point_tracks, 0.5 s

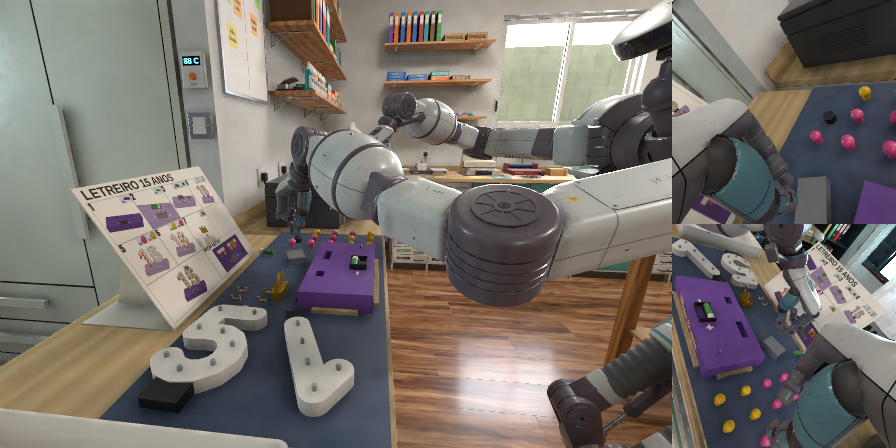R 114 -138 1006, -1 96 27, -84 14 -53, 10, tips 22 36 153, 24 80 155, 8 54 93. L -113 13 867, -2 96 29, 66 23 -72, 0, tips 21 -46 153, 25 -68 155, 8 -54 93. Base. Camera 354, 0 -96 -27
0: (372.8, 139.0, 0.973)
1: (375.1, 178.3, 1.014)
2: (367.6, 179.0, 0.998)
3: (0.022, 0.036, 0.153)
4: (0.024, 0.080, 0.155)
5: (0.008, 0.054, 0.093)
10: (292.5, 183.6, 0.833)
11: (295.2, 228.7, 0.860)
12: (291.1, 226.9, 0.874)
13: (0.021, -0.046, 0.153)
14: (0.025, -0.068, 0.155)
15: (0.008, -0.054, 0.093)
base: (0.000, 0.000, 0.000)

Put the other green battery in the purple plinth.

0: (372.6, 139.1, 0.974)
1: (374.9, 178.4, 1.014)
2: (367.4, 179.1, 0.998)
10: (268.3, 188.6, 0.885)
11: (275.9, 231.5, 0.909)
12: (263.5, 228.8, 0.929)
13: (0.021, -0.025, 0.153)
14: (0.022, -0.092, 0.155)
